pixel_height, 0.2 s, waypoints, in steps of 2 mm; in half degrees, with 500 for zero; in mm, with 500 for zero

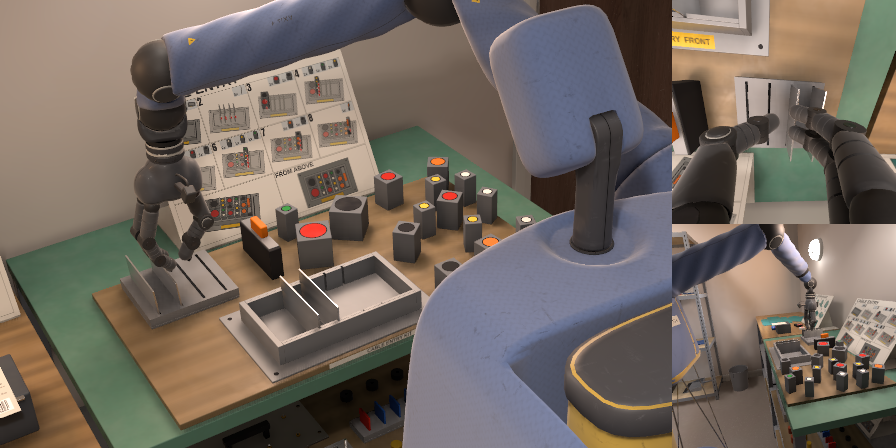R -332 983 1522, -5 100 -4, -86 -7 -50, 12, tips 0 -18 176, 15 17 178, -15 17 178. Camera 1972, -3 53 85, 100 7 0

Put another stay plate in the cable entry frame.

R160249495501500500501t500501499i500501500m500500501
